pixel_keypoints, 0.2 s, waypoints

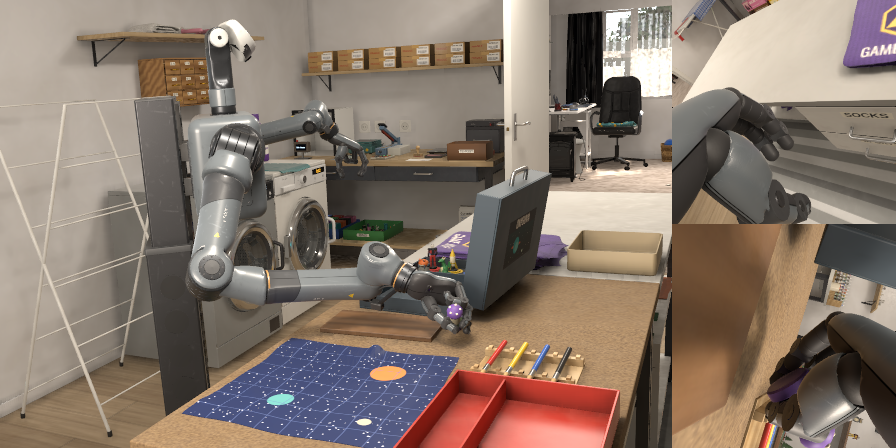R 247 204 1511, 37 63 -68, 91 -11 39, 4, tips 17 33 123, 25 61 125, 6 46 124, -14 43 56. L 50 -162 2411, 5 98 21, -94 12 -31, 44, tips 17 -16 123, 26 -77 124, 6 -77 124, -13 -41 66. Base. Camera 546, -5 -98 -19

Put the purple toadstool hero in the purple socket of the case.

R596590499619652500626650499t501505499i500495499m500499500r500500500 L513366500506424501523421499t500500500i500501500m500500500r500500500 B500500500
